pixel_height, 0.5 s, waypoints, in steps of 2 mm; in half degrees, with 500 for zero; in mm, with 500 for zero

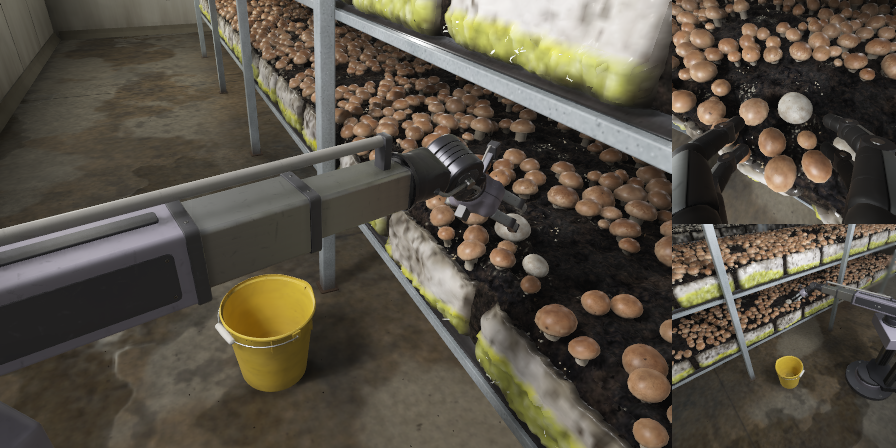R 296 459 773, 50 65 57, 75 0 -66, 87, tips 18 -51 147, 18 52 147, -18 52 147, -18 -51 147. Camera 1193, 0 54 84, 100 0 0

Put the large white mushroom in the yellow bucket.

R519196366499487500498t500501500i500499500m500499500r500500499
